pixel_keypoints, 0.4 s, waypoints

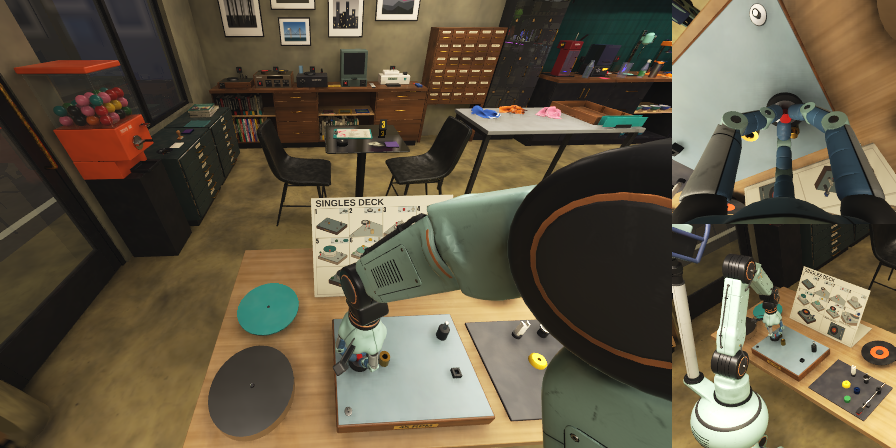R 53 295 595, 0 80 60, -49 -53 69, 10, tips 0 -11 146, 11 8 146, -12 7 146. Base. Camera 681, 0 -79 -61

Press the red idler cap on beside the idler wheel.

R526648495527706491518683501t500496500i503502500m497502500 B500500500
